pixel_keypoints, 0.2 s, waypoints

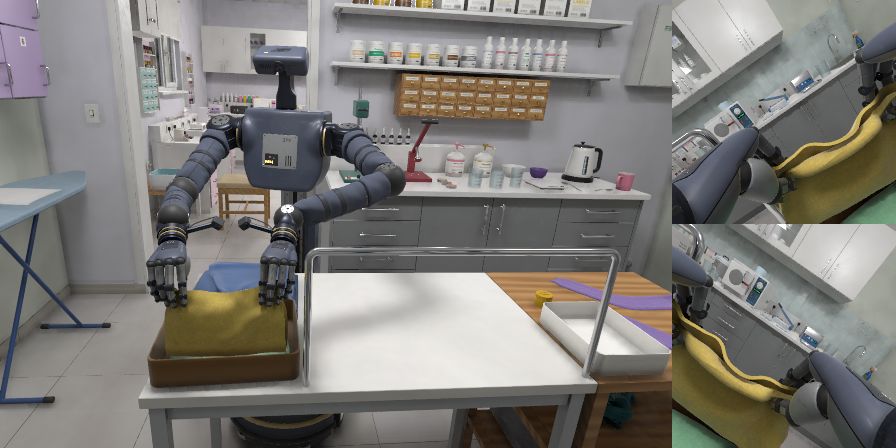R -321 158 876, 15 98 -14, 19 -17 -97, 3, tips 17 36 125, 22 55 127, 3 53 125, -12 43 120, -28 49 109. L -150 159 896, -12 98 -18, -5 17 98, 5, tips 15 -32 126, 21 -52 126, 4 -52 126, -12 -45 121, -28 -49 109. Base. Camera 614, 4 -95 -31

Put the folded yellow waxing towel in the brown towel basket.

R339532500345617496344617503t502534484i497479491m502491496r500500500l500501500 L437531499430614496428615503t504461483i499521491m501510495r501502499l500499500 B500500500
